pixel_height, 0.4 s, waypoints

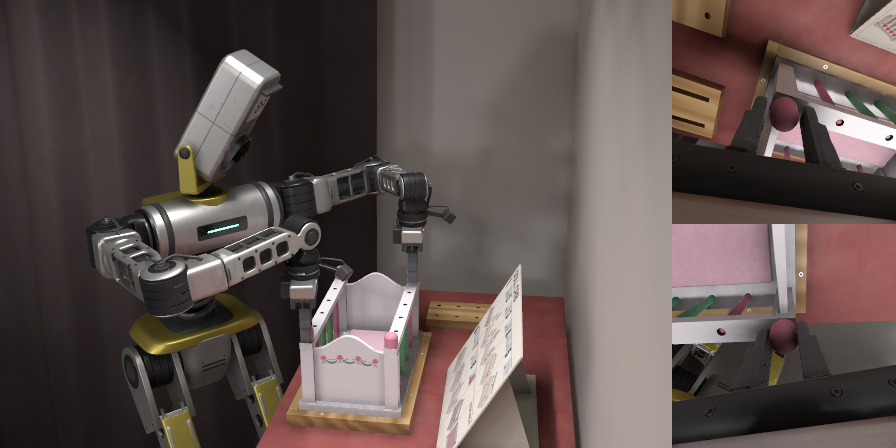R -85 756 1556, 1 100 1, -3 1 -100, 26. L 152 757 1843, 0 100 0, -11 0 -99, 36. Base. Camera 951, -1 32 95, 100 3 0

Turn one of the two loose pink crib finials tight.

R306330195500595500474 L412272194500395500500 B500500500
